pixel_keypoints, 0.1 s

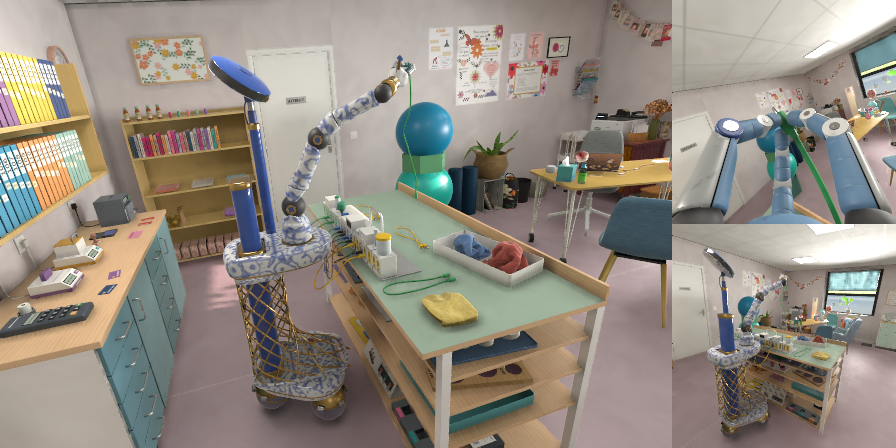R 322 -701 1616, 52 -66 54, 74 67 12, 11, tips 0 -12 145, 13 5 146, -14 5 145. Base. Camera 1660, -8 -93 -36

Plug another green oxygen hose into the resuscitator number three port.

R559283500569264500572267500t499500500i491498496m510499496 B500500500
